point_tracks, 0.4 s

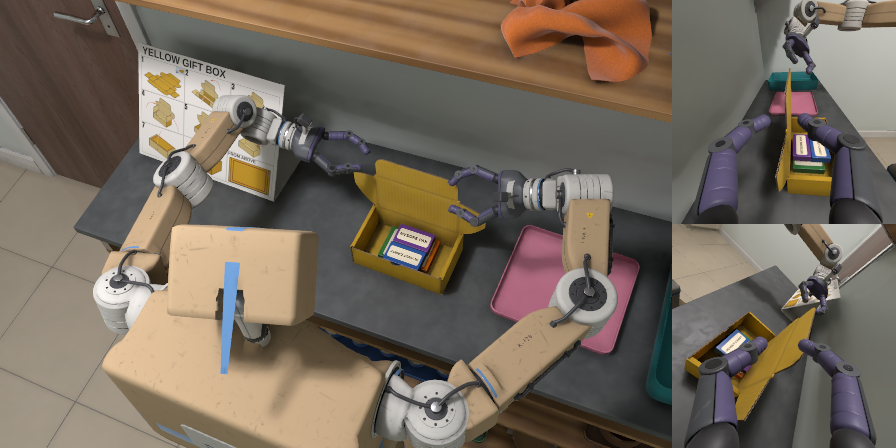R 237 -58 1390, -82 -2 57, -1 -100 -5, 36, tips 0 -28 146, 0 25 147. L 50 -140 1497, 93 32 -17, -36 80 -48, 31, tips 0 24 146, 0 -24 147. Base. Camera 1397, -11 -55 -83
0: (513.0, 193.6, 1.321)
1: (454.6, 207.9, 1.391)
2: (454.6, 179.7, 1.389)
3: (0.000, -0.028, 0.146)
4: (0.000, 0.025, 0.147)
10: (306.4, 140.8, 1.518)
11: (354.3, 166.6, 1.485)
12: (362.6, 148.5, 1.510)
13: (0.000, 0.024, 0.146)
14: (0.000, -0.024, 0.147)
base: (0.000, 0.000, 0.000)

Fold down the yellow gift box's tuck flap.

0: (530.3, 206.2, 1.348)
1: (468.6, 199.5, 1.400)
2: (475.4, 184.4, 1.412)
3: (0.000, -0.024, 0.146)
4: (0.000, 0.023, 0.147)
10: (306.4, 140.9, 1.518)
11: (354.3, 166.6, 1.485)
12: (362.6, 148.6, 1.510)
13: (0.000, 0.025, 0.146)
14: (0.000, -0.025, 0.147)
